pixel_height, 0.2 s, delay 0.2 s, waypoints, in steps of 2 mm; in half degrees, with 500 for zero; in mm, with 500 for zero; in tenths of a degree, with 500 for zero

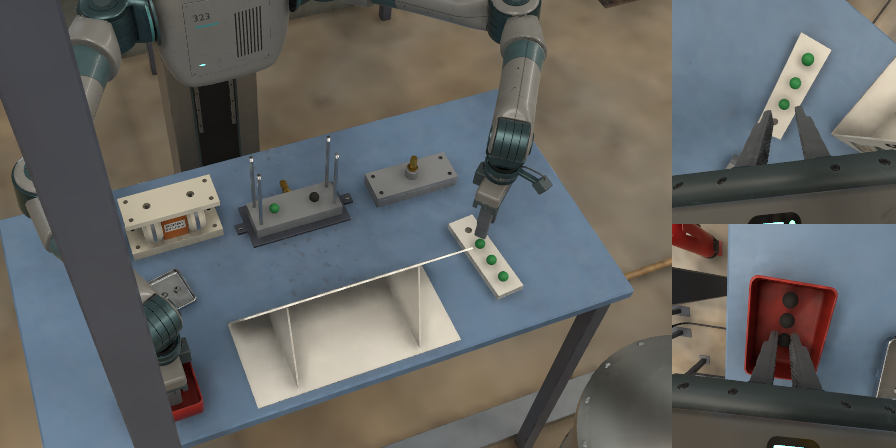R -249 1518 718, 0 100 0, -37 0 93, 18. L 355 1448 1068, 0 100 0, -48 0 -88, 34. Base. Camera 2420, 3 81 59, 100 -3 0

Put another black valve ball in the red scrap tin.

R171392451500500500492 L484224486500500500500 B500500500
